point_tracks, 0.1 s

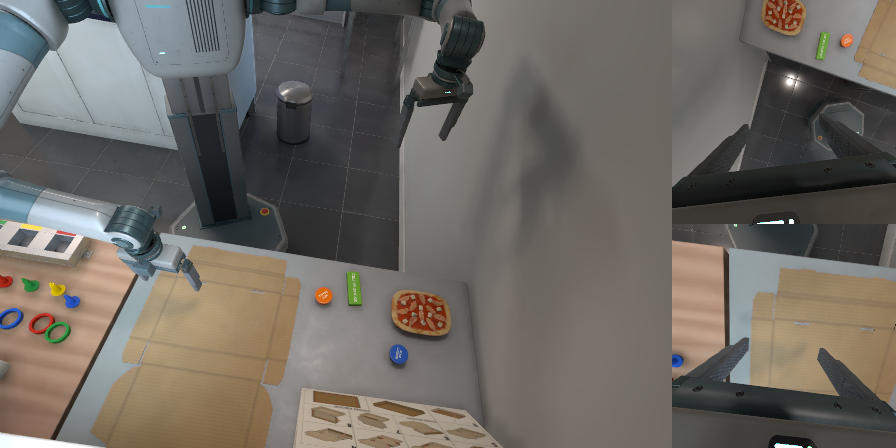R -428 147 913, -8 54 84, 98 19 -3, 128. L 222 -225 915, -13 58 80, -93 20 -30, 128. Base. Camera 1757, 12 -59 -80
0: (154.3, 258.2, 0.812)
1: (143.2, 273.8, 0.915)
2: (198.1, 284.8, 0.910)
10: (436.7, 96.9, 0.819)
11: (395.2, 140.8, 0.893)
12: (444.0, 133.4, 0.937)
base: (0.000, 0.000, 0.000)

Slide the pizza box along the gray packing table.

0: (150.5, 260.8, 0.807)
1: (136.3, 278.9, 0.902)
2: (193.3, 288.6, 0.905)
10: (436.5, 96.8, 0.819)
11: (395.1, 140.8, 0.893)
12: (444.0, 133.3, 0.937)
